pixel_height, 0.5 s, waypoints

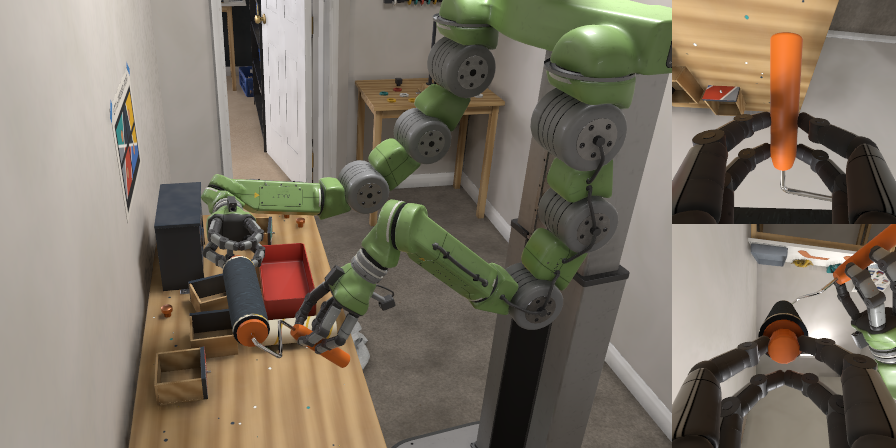R -164 589 968, 25 -1 -97, 96 11 24, 23, tips 19 -19 146, 18 19 146, -18 5 141, -18 -5 141. L -34 699 884, -60 79 -14, 23 0 -97, 21, tips 19 18 145, 18 -18 146, -18 -19 146, -18 18 146. Base. Camera 938, 1 48 88, 100 -1 0

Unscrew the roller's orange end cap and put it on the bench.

R238254349497500511485t499514494i500480492m500489495r500511495 L310335241500500501485t500477489i500535481m501537478r501465480 B500500500
